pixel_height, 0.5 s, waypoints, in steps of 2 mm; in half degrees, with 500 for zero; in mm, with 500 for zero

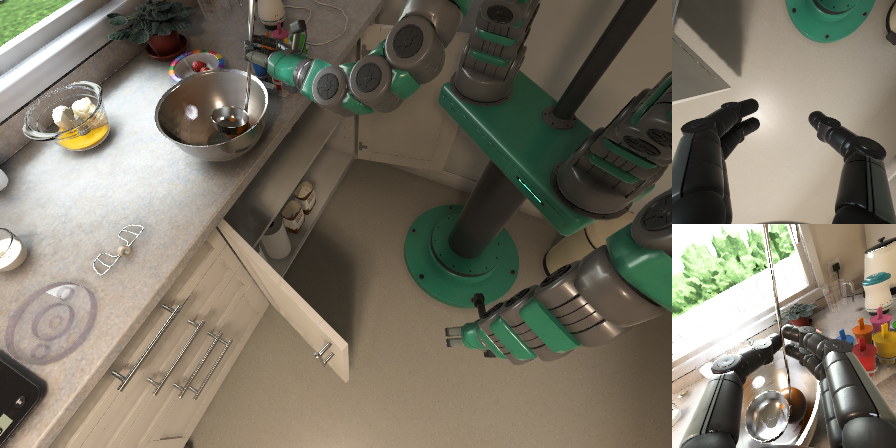R -187 419 670, -75 2 67, 62 39 68, 0, tips 0 -9 145, 12 5 145, -12 7 147. L 282 831 164, 3 99 16, 100 -4 1, 55, tips 0 36 145, 12 -36 147, -12 -35 146. Camera 1395, -3 87 50, 100 4 0

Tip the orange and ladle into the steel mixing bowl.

R259055477494496502500t500521489i500485493m500483492 L469336282500500500501t500500500i500500500m500500500
